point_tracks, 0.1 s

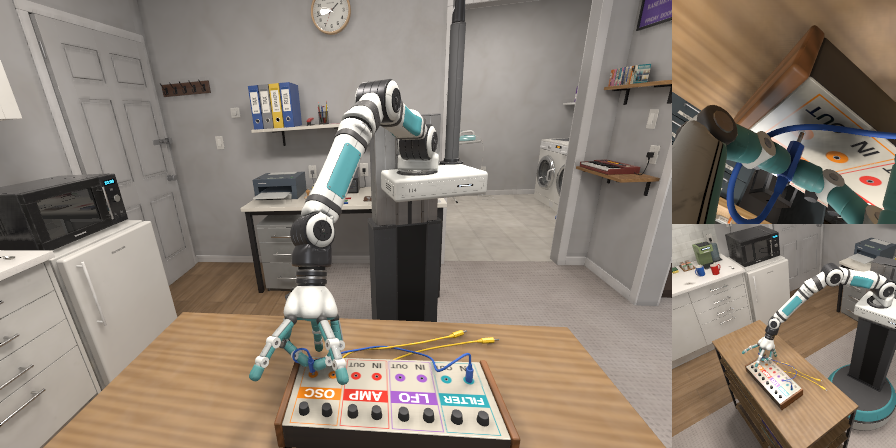R -49 264 577, -1 98 -17, 92 -6 -40, 77, tips 0 -7 129, 112 -36 129, 4 15 134, -69 95 130, -110 -36 130. Base. Camera 505, -7 -94 -33
0: (309.8, 300.1, 0.598)
1: (285.6, 364.4, 0.596)
2: (332.2, 370.8, 0.558)
3: (0.000, -0.007, 0.129)
4: (0.112, -0.036, 0.129)
5: (0.004, 0.015, 0.134)
6: (-0.069, 0.095, 0.130)
7: (-0.110, -0.036, 0.130)
base: (0.000, 0.000, 0.000)

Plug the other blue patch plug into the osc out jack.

0: (310.0, 299.6, 0.602)
1: (289.5, 363.9, 0.598)
2: (328.5, 369.2, 0.565)
3: (0.000, 0.003, 0.120)
5: (-0.001, -0.003, 0.121)
7: (-0.112, -0.036, 0.129)
